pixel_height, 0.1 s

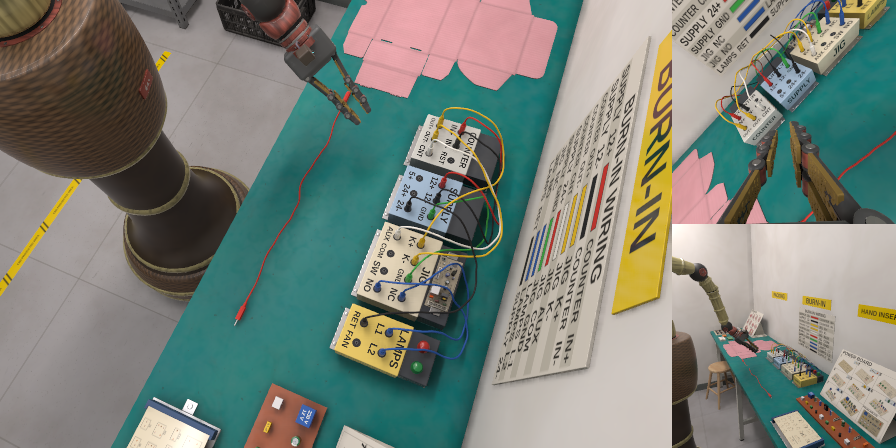R 11 759 581, 61 68 -40, -78 44 -45, 19. Base. Camera 895, -4 92 39, 100 5 0

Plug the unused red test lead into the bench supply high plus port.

R353095129523515512500 B500500500
